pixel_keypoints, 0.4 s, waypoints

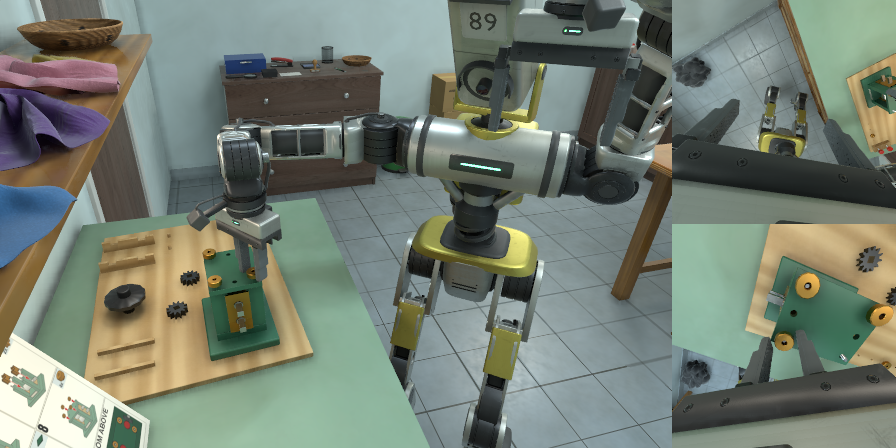R -148 80 830, 0 86 51, -79 -31 53, 32. L 247 -113 541, 0 86 51, -91 -21 35, 110. Base. Camera 1486, 0 -86 -51

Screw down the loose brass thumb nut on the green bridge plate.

R410477500421567512412562488 L737185500 B500500500
